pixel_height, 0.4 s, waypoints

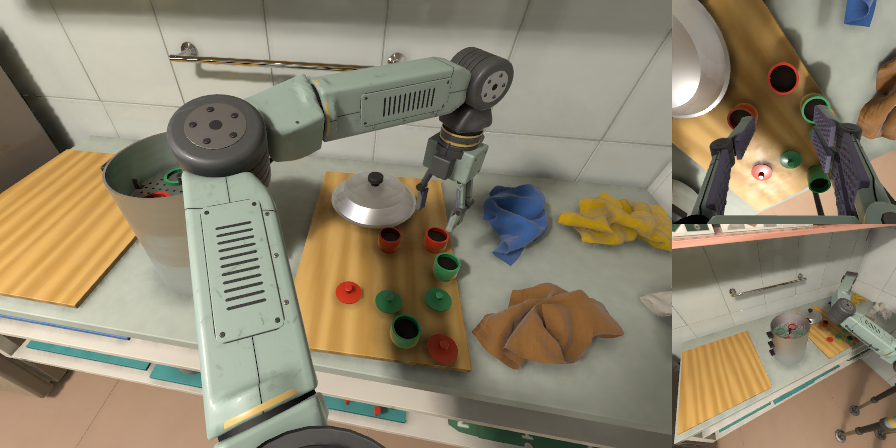R 198 409 468, -1 100 -1, 71 0 -70, 64. Base. Camera 560, 0 69 72, 100 0 0

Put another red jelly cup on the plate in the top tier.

R439226080501486499500 B500500500
